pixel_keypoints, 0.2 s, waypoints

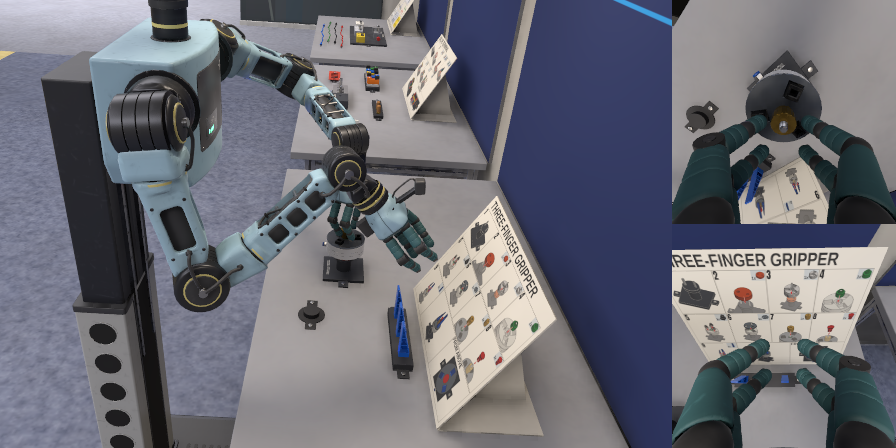R 155 53 1078, 64 67 38, -1 50 -86, 28, tips 19 -22 131, 19 22 131, -19 22 131, -19 -22 131. L 39 13 1402, 3 90 43, 66 -35 67, 35, tips 18 26 131, 19 -25 131, -19 -24 131, -19 25 131. Base. Camera 837, 6 -86 -50

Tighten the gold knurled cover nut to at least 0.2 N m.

R543476500582533498585552502i500501499m500501499r500500500 L514436502517497508517512505t500500500i500500500m500499500r500500500 B500500500
